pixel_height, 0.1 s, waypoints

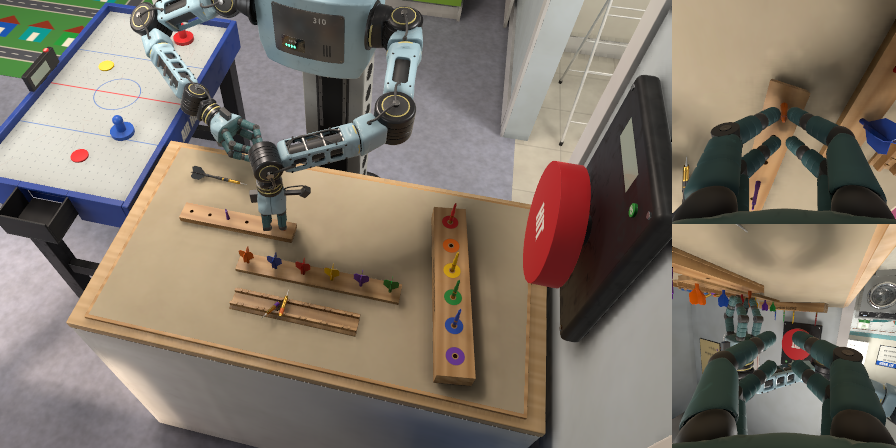R -214 1021 972, 74 22 -63, 63 9 77, 16, tips 19 -16 131, 19 16 131, -19 16 131, -19 -16 131. L -150 1083 785, 1 100 0, 7 0 -100, 6, tips 19 11 131, 19 -11 131, -19 -11 131, -19 10 131. Base. Camera 1142, 0 81 58, 100 0 0

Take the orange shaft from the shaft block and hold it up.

R253149120500499501500t500499500i500501500m500500500r500500500 L275222059501500500495t500497500i500503500m500503500r500496500 B500500500
